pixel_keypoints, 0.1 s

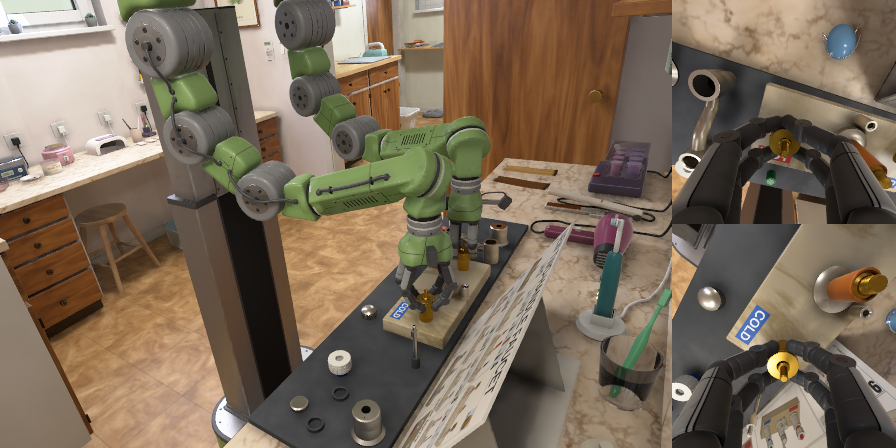R 171 144 838, 11 90 43, 99 -14 4, 6, tips 18 -12 145, 18 10 145, -18 12 145, -18 -14 145. L 284 62 982, 10 90 43, -33 44 -84, 0, tips 20 4 144, 18 -8 145, -18 -13 145, -18 15 145. Base. Camera 593, -10 -90 -43

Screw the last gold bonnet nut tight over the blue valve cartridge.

R588532501584613508594615497t499512495i503485493m503483493r503519491 L626468501623545504628539499t498493497i500516492m500517493r500480492 B500500500
